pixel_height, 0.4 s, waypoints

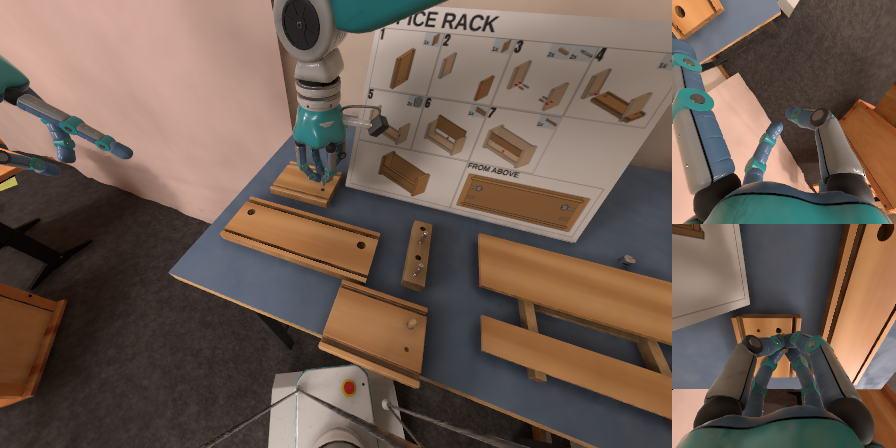R -23 268 325, 0 100 -1, -90 -1 -44, 2, tips 0 -6 122, 7 0 122, 0 10 122, -9 0 122. L -354 173 238, 0 100 0, -1 0 -100, 10, tips 0 12 124, 96 0 109, 0 -11 123, -93 0 111. Base. Head -5 52. Camera 330, 0 79 61, 100 0 0

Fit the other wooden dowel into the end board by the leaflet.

R321177051501502500498t500509495i486501492m499483489r515501490 L054159158500500500501t500500500i500500500m500500500r497500497 B501500500 E499500
